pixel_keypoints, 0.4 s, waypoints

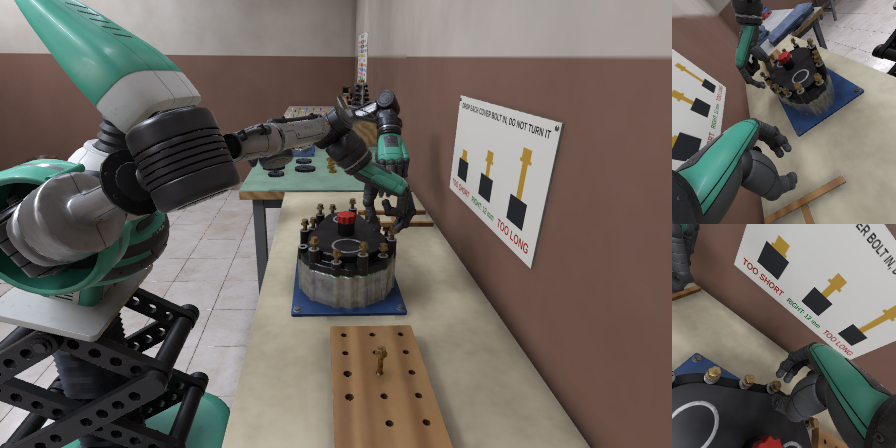R 101 1 803, 4 93 37, 100 -5 2, 24, tips 15 28 124, 24 66 125, 6 66 125, -10 40 66, -21 40 60. L 121 -89 1037, -2 92 40, -3 -40 92, 30, tips 15 -24 124, 24 -69 125, 6 -69 125, -10 -40 66, -21 -39 60. Base. Camera 429, 1 -92 -38

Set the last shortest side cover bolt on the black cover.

R550407498538497498563495498t500500500i500500500m500500500r500500500l500500500 L549377500545441503548452496t500500500i500500500m500500500r500500500l501500500 B500500500
